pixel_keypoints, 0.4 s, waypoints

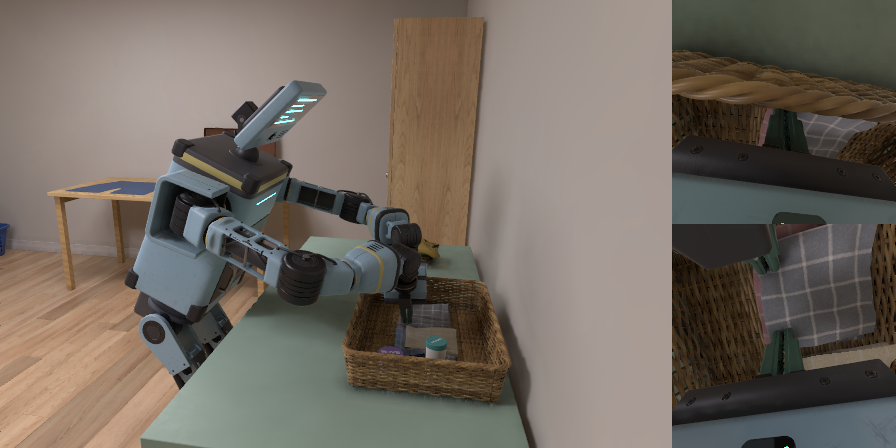R 199 263 1356, 13 83 54, 98 -2 -20, 4. L 216 239 1442, 5 99 15, 98 -2 -22, 4. Base. Camera 622, 1 -97 -25

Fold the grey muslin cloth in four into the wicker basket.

R567586498564634498576635497 L570556499577615498566615499 B500500500
